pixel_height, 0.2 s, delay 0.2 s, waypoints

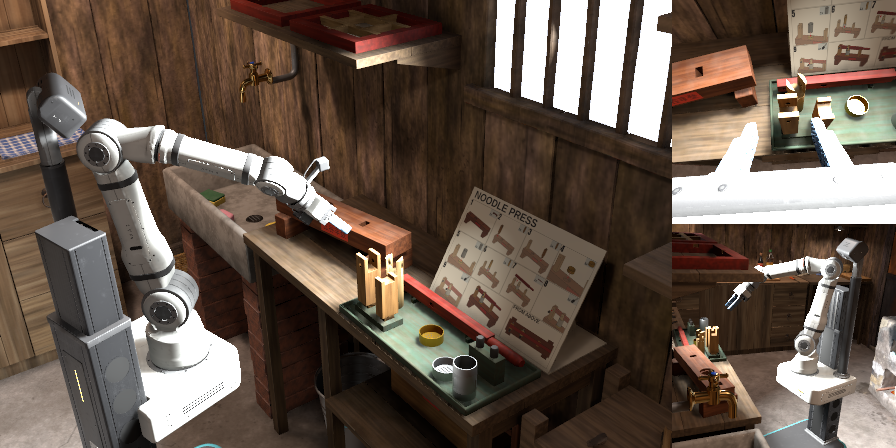R -41 848 1613, 57 73 37, 54 1 -84, 56. Camera 1129, -2 47 88, 100 5 0

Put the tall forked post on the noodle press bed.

R337230260
